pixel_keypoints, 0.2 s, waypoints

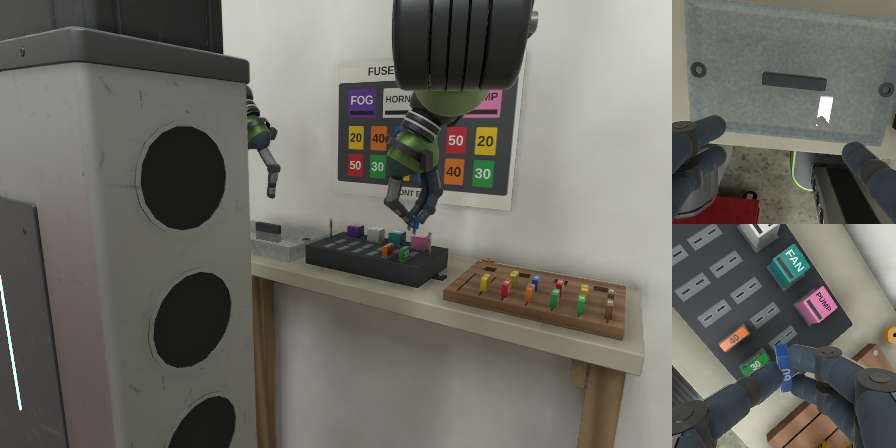R 136 -17 775, 9 84 53, 89 -31 34, 2, tips 0 -9 144, 12 10 146, -12 10 146. L -179 -77 949, 0 97 25, 84 14 -53, 80, tips 0 50 145, 12 -48 147, -12 -48 147. Base. Camera 1118, 1 -98 -22

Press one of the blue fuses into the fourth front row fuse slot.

R562385536560484514568483505t500527483i500475486m500474486 L414362500436449498400443502t500500501i500500500m500500500 B500500500
